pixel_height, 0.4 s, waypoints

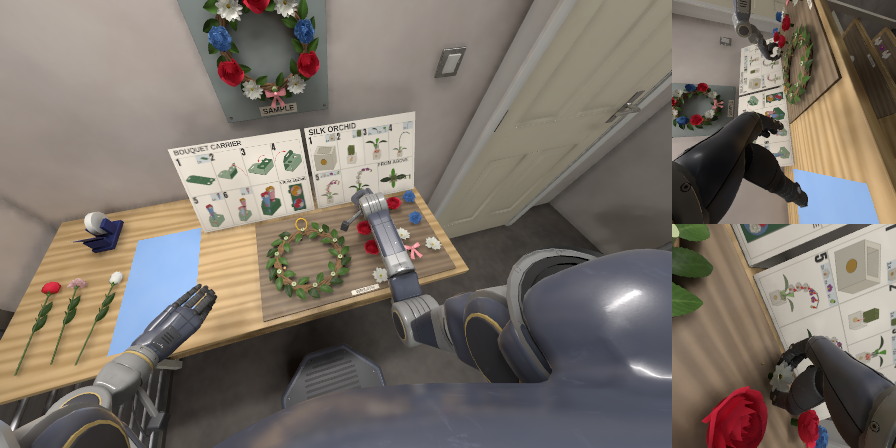R 114 676 535, 38 90 22, -51 0 86, 31, tips 15 23 124, 24 69 125, 6 67 124, -10 41 61, -22 40 55. L -356 574 134, -40 73 56, -75 9 -66, 96, tips 15 12 123, 21 -106 124, 4 -106 125, -13 -107 122, -28 -104 102. Base. Head -15 55. Camera 709, 0 82 57, 100 0 0

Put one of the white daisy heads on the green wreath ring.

R353209062500500500496t500503499i500498500m500500500r500500500l501500501 L189313135 B500500500 E501498
